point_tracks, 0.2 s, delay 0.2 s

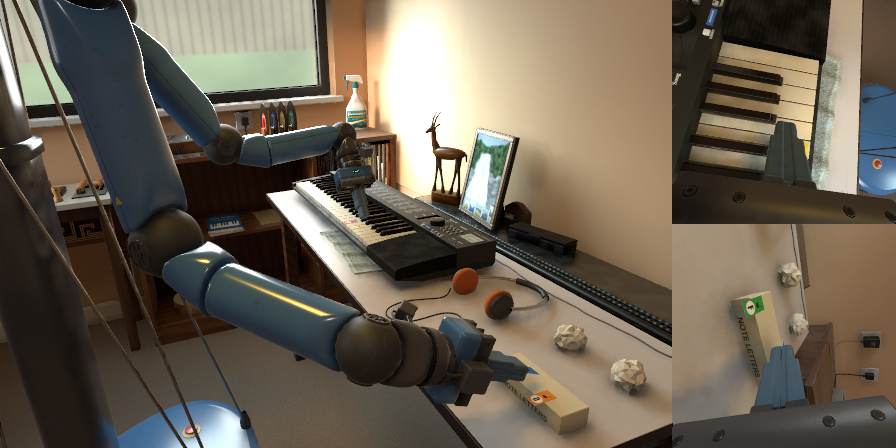R 234 191 611, 89 22 40, 32 -93 -19, 0. L 72 -28 1191, 24 94 -24, -94 16 -30, 0. Base. Camera 462, -5 -94 -33
0: (439.8, 357.7, 0.563)
1: (509.0, 373.7, 0.613)
2: (514.9, 360.5, 0.609)
10: (351.2, 169.8, 1.220)
11: (359.2, 212.8, 1.188)
12: (366.3, 211.6, 1.194)
base: (0.000, 0.000, 0.000)

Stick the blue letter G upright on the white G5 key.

0: (436.9, 351.0, 0.565)
1: (506.0, 367.9, 0.615)
2: (511.9, 354.8, 0.612)
10: (351.1, 169.7, 1.220)
11: (359.1, 212.8, 1.188)
12: (366.3, 211.5, 1.194)
